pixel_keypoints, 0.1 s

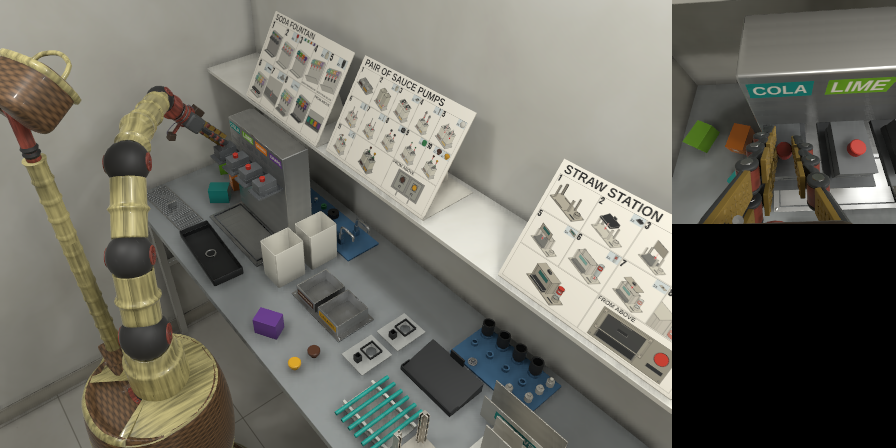R -394 -289 1968, 51 32 80, 61 52 -60, 17. Base. Camera 1398, -2 -76 -65

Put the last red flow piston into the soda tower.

R360349500381368502388377498 B500500500
